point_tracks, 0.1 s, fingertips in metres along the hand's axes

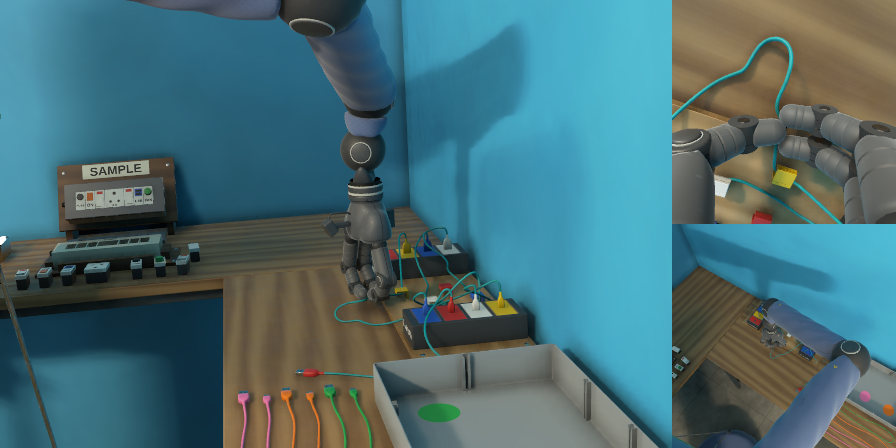R 63 130 1589, 7 97 24, -42 -19 89, 0, tips 0 -10 159, 15 5 160, -15 6 160. Base. Camera 537, -6 -97 -24
0: (367.0, 230.8, 1.560)
1: (373.6, 298.7, 1.580)
2: (368.4, 295.7, 1.598)
3 thumb: (0.000, -0.010, 0.159)
4 index: (0.015, 0.005, 0.160)
5 middle: (-0.015, 0.006, 0.160)
base: (0.000, 0.000, 0.000)

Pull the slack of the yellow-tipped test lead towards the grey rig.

0: (366.7, 231.0, 1.561)
1: (373.2, 298.9, 1.580)
2: (368.1, 295.9, 1.598)
3 thumb: (0.000, -0.006, 0.156)
4 index: (0.015, 0.003, 0.159)
5 middle: (-0.015, 0.003, 0.159)
